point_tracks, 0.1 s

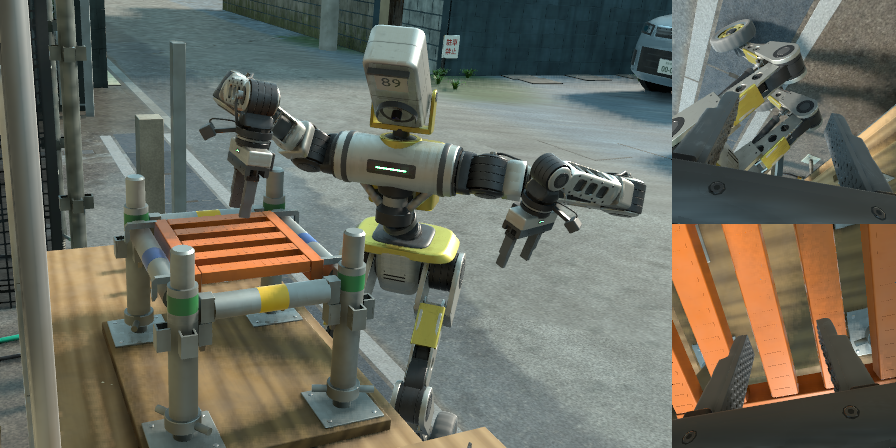R -182 -34 1403, -21 94 27, -41 -33 85, 52. L 378 71 1563, -22 83 51, -78 16 -60, 70. Base. Camera 814, 6 -94 -34
0: (250.6, 144.1, 1.372)
1: (245.0, 211.2, 1.373)
2: (233.6, 199.4, 1.434)
10: (533.8, 208.8, 1.501)
11: (499.6, 260.4, 1.536)
12: (526.6, 252.3, 1.590)
base: (0.000, 0.000, 0.000)

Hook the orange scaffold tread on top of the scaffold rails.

0: (258.2, 122.0, 1.397)
1: (252.7, 187.9, 1.398)
2: (241.2, 177.3, 1.459)
10: (533.9, 208.7, 1.501)
11: (499.8, 260.3, 1.536)
12: (526.7, 252.3, 1.590)
